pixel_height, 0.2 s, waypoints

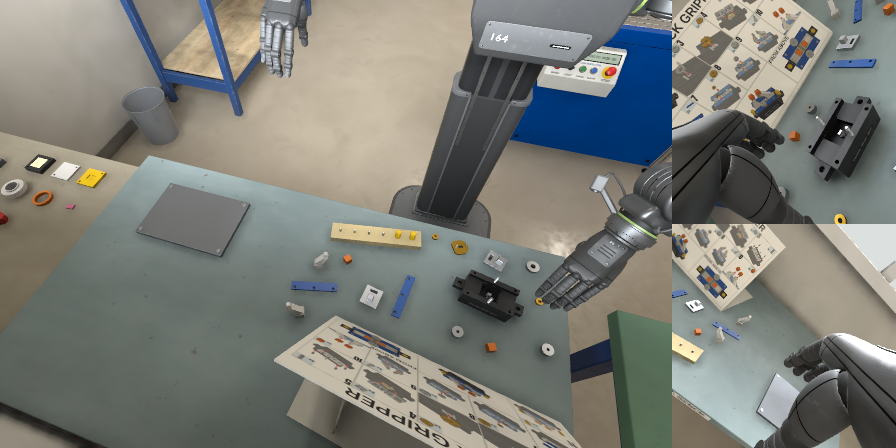R -79 357 596, 0 100 0, -30 0 -95, 81, tips 13 -10 103, 18 89 104, 3 90 105, -11 90 102, -24 88 86. L 381 559 247, 0 100 0, 79 0 62, 81, tips 13 10 104, 18 -88 105, 3 -89 105, -10 -89 102, -24 -87 86. Base. Camera 677, -1 84 54, 100 1 0

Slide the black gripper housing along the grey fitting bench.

R294055320500500500500 L534278113500484500498t500499500i500504502m500502500r500501500l500501501 B500500500
